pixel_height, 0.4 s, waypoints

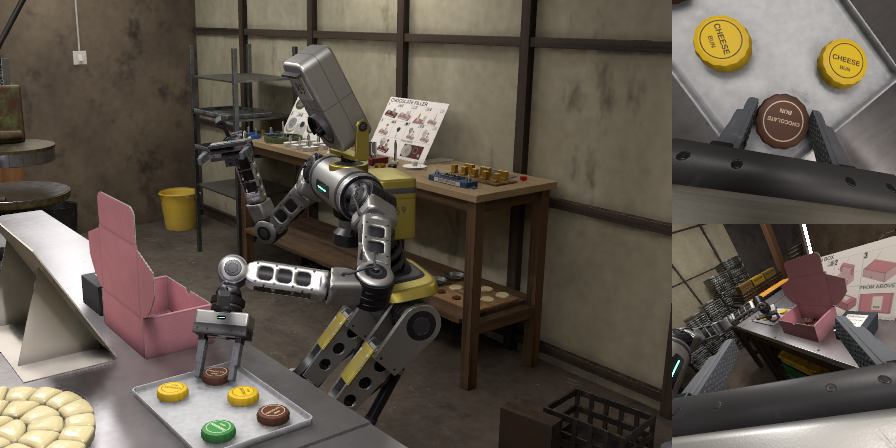R -319 389 2229, -11 7 -99, -98 16 12, 110. L -235 681 1461, -12 82 -56, -98 0 21, 57. Base. Camera 703, 0 25 97, 100 0 0

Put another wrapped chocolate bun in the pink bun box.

R221157314 L210346071498513501496
